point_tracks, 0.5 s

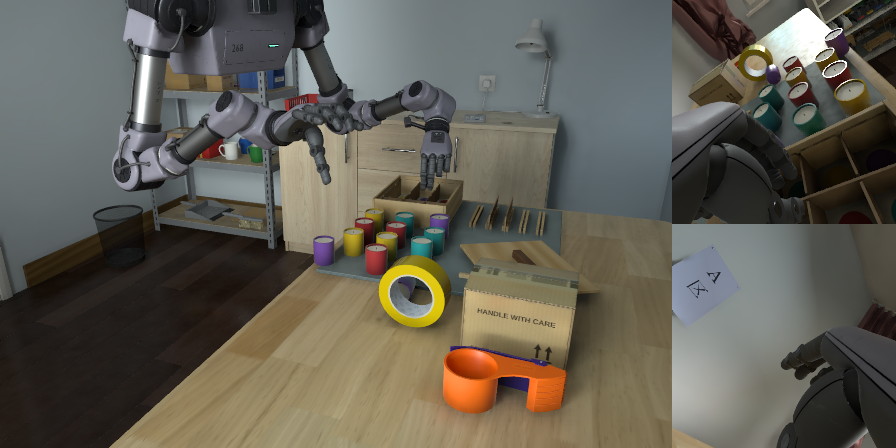R 5 -120 907, 50 73 -47, 38 -67 -63, 96, tips 15 -12 123, 26 105 124, 5 106 125, -16 106 122, -40 102 103. L 236 -105 1405, -3 96 28, 18 -27 95, 17, tips 15 -31 124, 22 -63 125, 5 -63 125, -11 -40 66, -27 -37 59. Base. Camera 496, -2 -94 -35
0: (303.9, 106.5, 0.963)
1: (325.0, 176.4, 0.943)
2: (351.8, 124.2, 0.870)
3: (0.015, -0.012, 0.123)
4: (0.026, 0.105, 0.124)
5: (0.005, 0.106, 0.125)
6: (-0.016, 0.106, 0.122)
7: (-0.040, 0.102, 0.103)
10: (429.4, 136.6, 1.371)
11: (426.0, 181.5, 1.422)
12: (425.7, 184.3, 1.387)
13: (0.015, -0.031, 0.124)
14: (0.022, -0.063, 0.125)
15: (0.005, -0.063, 0.125)
16: (-0.011, -0.040, 0.066)
17: (-0.027, -0.037, 0.059)
base: (0.000, 0.000, 0.000)

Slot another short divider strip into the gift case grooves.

0: (303.8, 106.5, 0.962)
1: (324.9, 176.4, 0.943)
2: (351.6, 124.1, 0.870)
10: (456.2, 138.2, 1.362)
11: (449.2, 183.1, 1.414)
12: (457.8, 186.0, 1.382)
15: (0.005, -0.062, 0.125)
17: (-0.027, -0.038, 0.059)
